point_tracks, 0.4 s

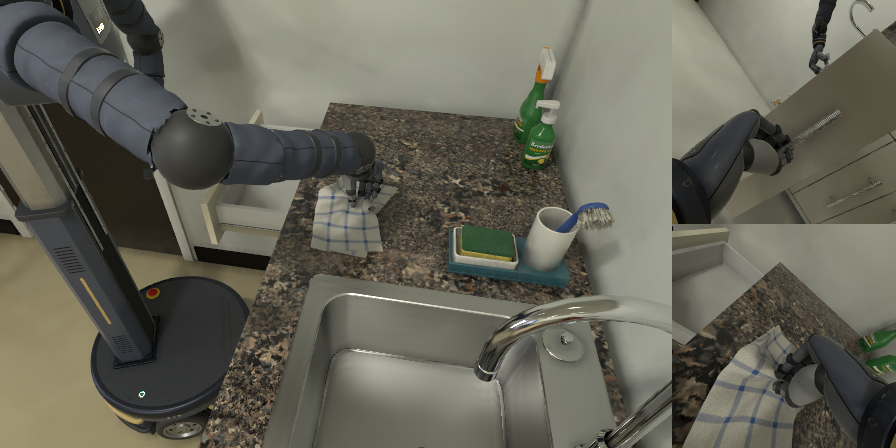R 41 -60 979, 0 71 71, 21 -69 69, 0, tips 15 31 124, 21 46 124, 3 47 126, -12 47 122, -28 49 110. L -319 -154 1287, 80 52 30, -56 51 65, 0, tips 16 -42 123, 22 -54 125, 3 -50 125, -12 -55 122, -27 -58 109. Base. Camera 1589, 0 -72 -70
0: (355.1, 150.9, 0.894)
1: (352.7, 198.8, 0.972)
2: (354.4, 192.8, 0.986)
3: (0.015, 0.031, 0.124)
4: (0.021, 0.046, 0.124)
5: (0.003, 0.047, 0.126)
6: (-0.012, 0.047, 0.122)
7: (-0.028, 0.049, 0.110)
10: (186.8, 146.0, 1.251)
11: (223.0, 171.6, 1.293)
12: (225.7, 167.6, 1.280)
13: (0.016, -0.042, 0.123)
14: (0.022, -0.054, 0.125)
15: (0.003, -0.050, 0.125)
16: (-0.012, -0.055, 0.122)
17: (-0.027, -0.058, 0.109)
base: (0.000, 0.000, 0.000)

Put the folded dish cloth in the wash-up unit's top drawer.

0: (355.2, 135.9, 0.869)
1: (352.6, 186.3, 0.947)
2: (354.3, 180.3, 0.961)
3: (0.018, 0.060, 0.113)
4: (0.019, 0.032, 0.117)
5: (0.005, 0.038, 0.121)
7: (-0.028, 0.050, 0.109)
10: (186.6, 146.0, 1.251)
11: (222.8, 171.6, 1.293)
12: (225.6, 167.5, 1.280)
13: (0.018, -0.067, 0.111)
14: (0.020, -0.039, 0.119)
15: (0.004, -0.044, 0.122)
16: (-0.012, -0.050, 0.120)
17: (-0.026, -0.057, 0.109)
